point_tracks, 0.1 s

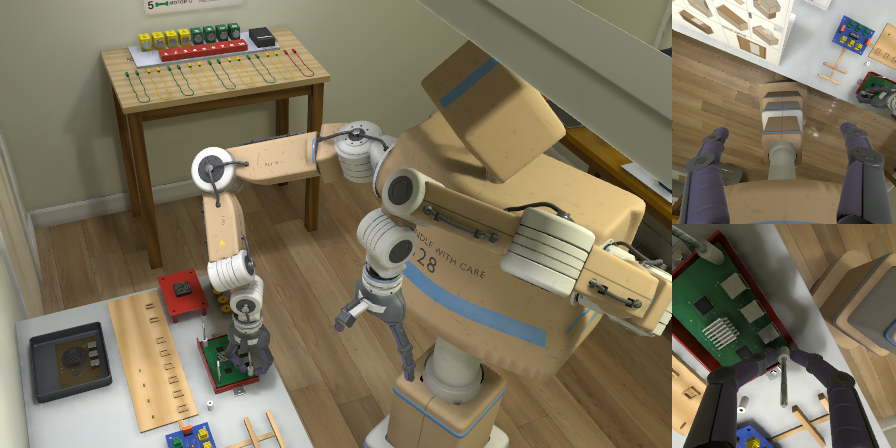R -193 327 1565, -5 78 63, 98 16 -12, 15, tips 0 -16 145, 0 15 146. L 62 203 1132, -5 78 62, -74 -45 50, 126, tips 0 75 146, 0 -74 147. Base. Camera 2095, 5 -78 -62
0: (247.8, 331.7, 1.490)
1: (242.0, 366.4, 1.567)
2: (256.9, 369.2, 1.563)
3: (0.000, -0.016, 0.145)
4: (0.000, 0.015, 0.146)
10: (379.1, 294.9, 1.057)
11: (339.5, 324.1, 1.169)
12: (408.1, 372.3, 1.095)
13: (0.000, 0.075, 0.146)
14: (0.000, -0.074, 0.147)
base: (0.000, 0.000, 0.000)

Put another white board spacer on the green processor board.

0: (247.8, 331.7, 1.489)
1: (240.1, 366.1, 1.567)
2: (258.8, 369.6, 1.562)
3: (0.000, -0.021, 0.145)
4: (0.000, 0.020, 0.146)
10: (379.2, 294.9, 1.057)
11: (339.5, 324.1, 1.169)
12: (408.2, 372.3, 1.095)
